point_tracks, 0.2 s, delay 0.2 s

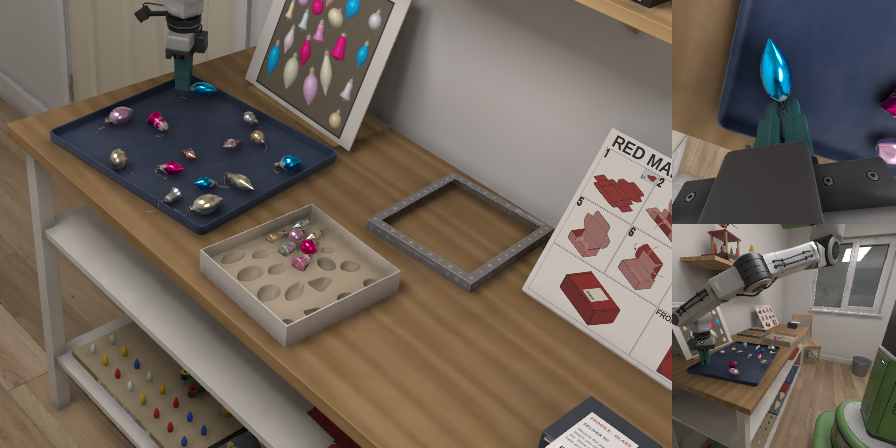R -308 -287 2132, -8 80 59, -14 57 -81, 9. Base. Camera 1087, 9 -81 -59
0: (182.6, 27.2, 2.061)
1: (184.5, 78.1, 2.143)
2: (180.9, 84.7, 2.120)
base: (0.000, 0.000, 0.000)

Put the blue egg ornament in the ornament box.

0: (188.7, 15.8, 1.994)
1: (191.6, 69.5, 2.074)
2: (185.4, 75.0, 2.054)
